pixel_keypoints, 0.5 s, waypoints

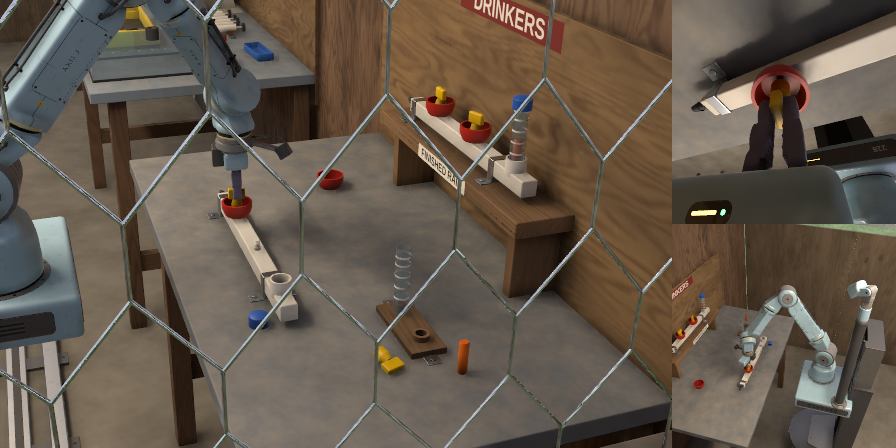R -186 -61 1692, 0 90 44, 16 44 -88, 9. Base. Camera 787, 1 -90 -44

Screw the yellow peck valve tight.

R396361500403447498395453503 B500500500
